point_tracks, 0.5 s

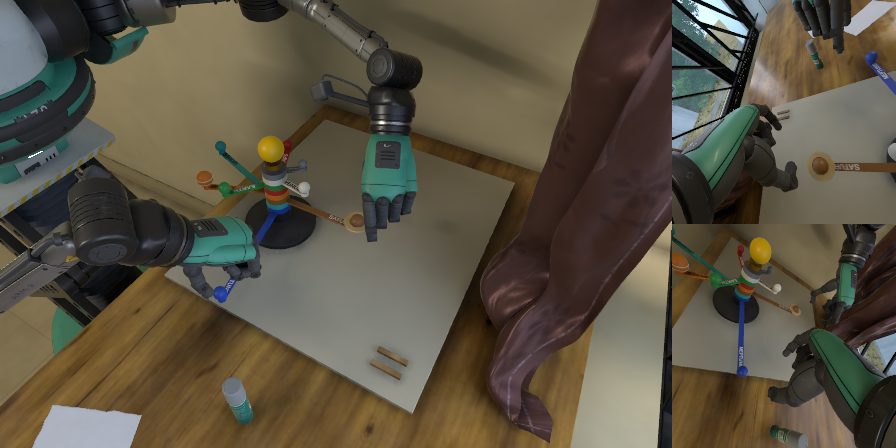R -145 70 596, 0 68 74, 76 -48 44, 37, tips 15 11 124, 15 82 125, 6 44 75, -10 40 66, -21 39 60. L 57 -6 675, 0 67 74, 9 -74 67, 37, tips 15 -11 113, 15 -83 113, 6 -44 73, -10 -40 63, -22 -40 57. Base. Camera 641, 0 -68 -74
0: (210.7, 213.8, 0.508)
1: (211.0, 285.6, 0.583)
2: (246.7, 263.5, 0.608)
3: (0.015, 0.011, 0.124)
4: (0.015, 0.082, 0.125)
5: (0.006, 0.044, 0.075)
6: (-0.010, 0.040, 0.066)
7: (-0.021, 0.039, 0.060)
10: (377.2, 159.1, 0.586)
11: (372.2, 206.1, 0.694)
12: (371.0, 232.9, 0.656)
13: (0.015, -0.011, 0.113)
14: (0.015, -0.083, 0.113)
15: (0.006, -0.044, 0.073)
16: (-0.010, -0.040, 0.063)
17: (-0.022, -0.040, 0.057)
base: (0.000, 0.000, 0.000)

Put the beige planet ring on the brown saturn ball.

0: (211.1, 214.3, 0.508)
1: (211.2, 285.9, 0.583)
2: (246.8, 263.8, 0.609)
5: (0.006, 0.044, 0.074)
10: (394.2, 183.6, 0.560)
11: (384.5, 228.6, 0.667)
12: (388.0, 257.8, 0.630)
14: (0.016, -0.082, 0.114)
15: (0.006, -0.044, 0.074)
16: (-0.010, -0.040, 0.066)
17: (-0.022, -0.039, 0.059)
